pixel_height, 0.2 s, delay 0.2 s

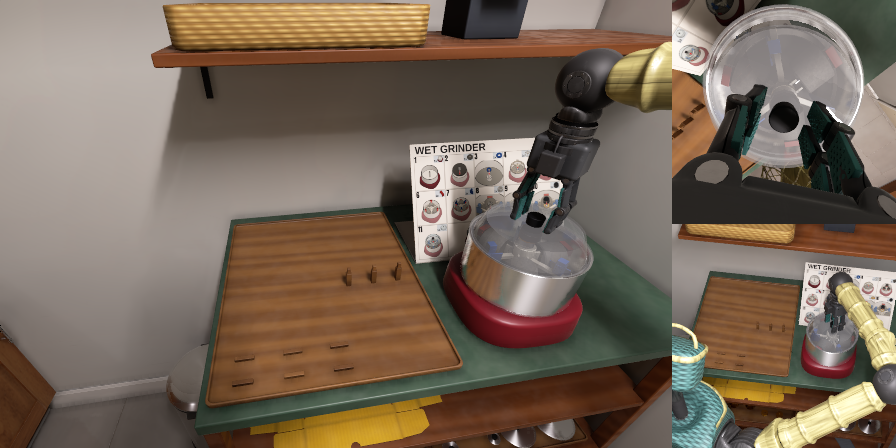R 376 331 521, 1 100 0, 63 0 -78, 48. Base. Head 8 34. Camera 568, 0 56 83, 100 0 0

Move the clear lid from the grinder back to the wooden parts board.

R578201284500500500536 B500500500 E500500
